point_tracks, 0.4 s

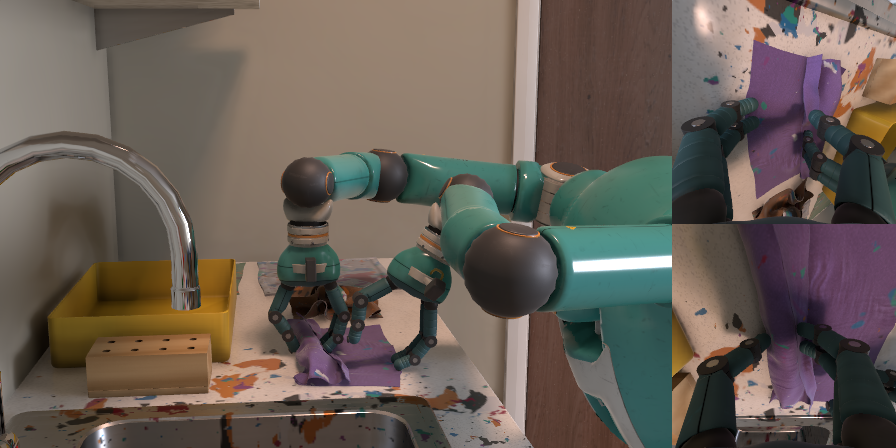R -38 172 1215, 1 98 18, 99 -3 11, 29, tips 0 -23 146, 12 21 147, -12 25 147. L 59 169 1150, -50 86 11, -86 -48 -18, 55, tips 0 37 146, 12 -36 147, -12 -36 147. Base. Camera 412, -1 -98 -18
0: (307.6, 260.4, 1.193)
1: (292.1, 341.2, 1.212)
2: (325.4, 339.7, 1.217)
3: (0.000, -0.023, 0.146)
4: (0.012, 0.021, 0.147)
5: (-0.012, 0.025, 0.147)
10: (422.2, 270.9, 1.136)
11: (354.6, 332.4, 1.143)
12: (400.8, 356.9, 1.157)
13: (0.000, 0.037, 0.146)
14: (0.012, -0.036, 0.147)
15: (-0.012, -0.036, 0.147)
base: (0.000, 0.000, 0.000)

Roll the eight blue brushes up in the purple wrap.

0: (310.3, 262.5, 1.193)
1: (300.2, 342.9, 1.213)
2: (323.3, 341.8, 1.217)
3: (0.000, -0.017, 0.144)
4: (0.012, 0.017, 0.146)
5: (-0.012, 0.020, 0.146)
10: (422.2, 273.0, 1.137)
11: (353.1, 333.6, 1.143)
12: (402.6, 359.8, 1.158)
14: (0.012, -0.042, 0.147)
15: (-0.012, -0.041, 0.147)
